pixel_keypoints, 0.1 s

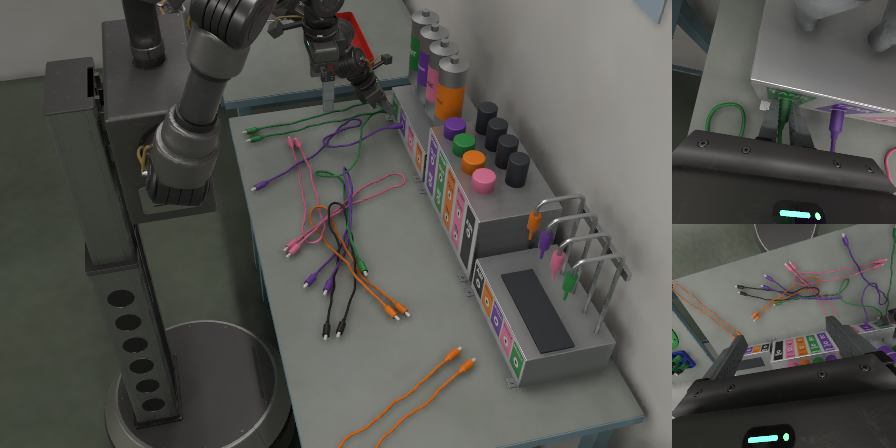R -29 -271 1571, 1 71 70, -22 -69 69, 110. L 153 -332 2271, 56 49 67, 22 69 -69, 15. Base. Camera 1420, -1 -71 -70

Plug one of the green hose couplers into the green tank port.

R483217500 L530289500554334498549319502 B500500500
